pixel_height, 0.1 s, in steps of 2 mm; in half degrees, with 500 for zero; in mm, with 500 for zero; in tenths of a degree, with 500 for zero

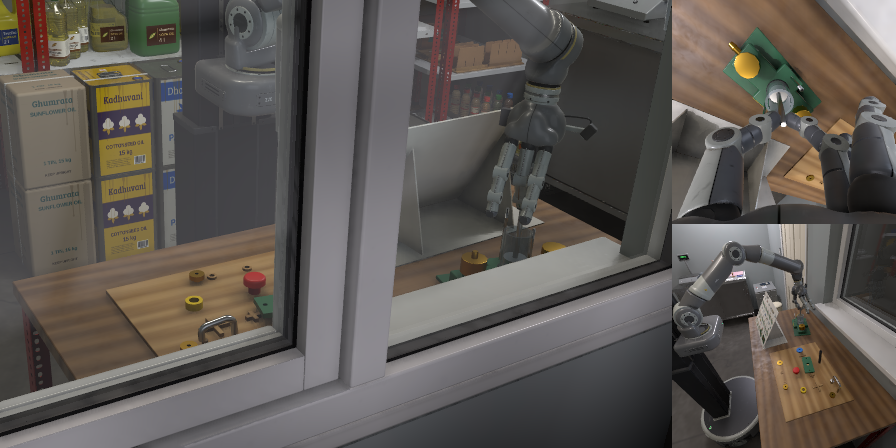R 373 637 1501, -4 100 -9, -44 -10 -89, 3, tips 0 -16 175, 30 105 172, 0 10 178, -30 95 176. Base. Camera 1641, 2 43 90, 100 -6 0

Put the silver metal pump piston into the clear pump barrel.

R522198500500500500497t500521490i500503498m500467480r500501500 B500500500
